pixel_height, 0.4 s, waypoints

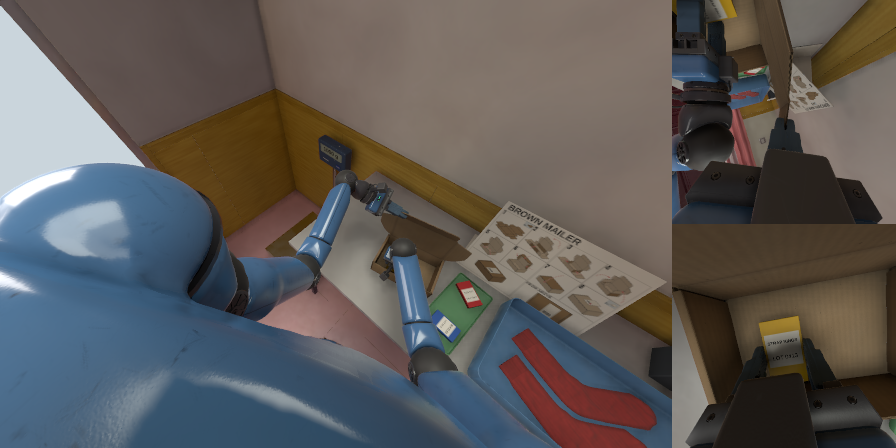R 238 831 381, 14 96 23, 85 0 -52, 53. L 228 608 463, 87 40 -29, 46 -46 76, 2. Base. Camera 856, 0 82 57, 100 0 0

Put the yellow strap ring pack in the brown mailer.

R394263024500500500496 L397223228568500458498 B500500500
